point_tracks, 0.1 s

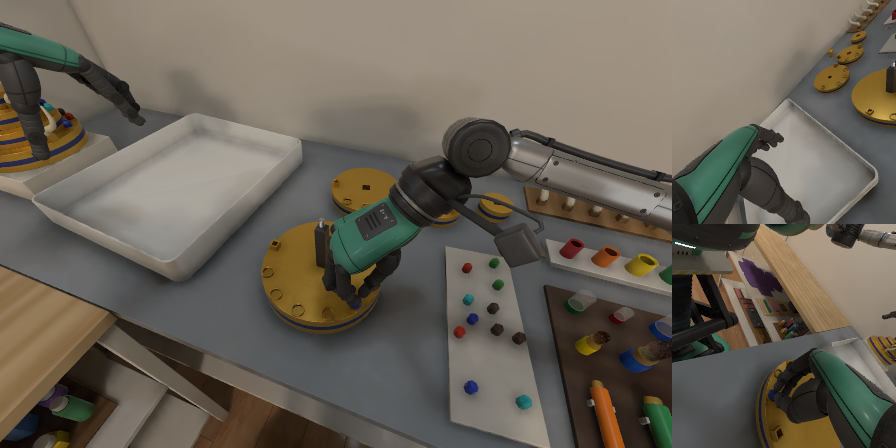R 31 91 371, -1 69 72, -96 19 -20, 0, tips 15 41 123, 23 54 124, 6 56 124, -10 41 62, -22 40 56. L -328 -124 369, -1 70 71, -57 58 -58, 96, tips 15 12 123, 21 -106 124, 4 -106 125, -13 -107 122, -28 -104 102. Base. Head -3 31. Camera 404, 1 -70 -72
0: (366.6, 230.4, 0.284)
1: (365.1, 288.7, 0.373)
2: (351.1, 292.3, 0.369)
3: (0.015, 0.041, 0.123)
4: (0.023, 0.054, 0.124)
5: (0.006, 0.056, 0.124)
6: (-0.010, 0.041, 0.062)
7: (-0.022, 0.040, 0.056)
10: (18.1, 21.6, 0.283)
11: (39.2, 149.3, 0.336)
12: (133.6, 115.4, 0.403)
13: (0.015, 0.012, 0.123)
14: (0.021, -0.106, 0.124)
15: (0.004, -0.106, 0.125)
16: (-0.013, -0.107, 0.122)
17: (-0.028, -0.104, 0.102)
base: (0.000, 0.000, 0.000)
head: (-0.052, 0.540)

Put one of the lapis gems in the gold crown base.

0: (399.3, 223.5, 0.269)
1: (392.7, 285.2, 0.358)
2: (372.1, 290.6, 0.352)
3: (0.015, 0.033, 0.124)
4: (0.023, 0.062, 0.125)
5: (0.006, 0.063, 0.125)
6: (-0.010, 0.041, 0.064)
7: (-0.022, 0.040, 0.058)
10: (16.4, 20.4, 0.282)
11: (38.1, 148.9, 0.334)
12: (132.9, 114.9, 0.401)
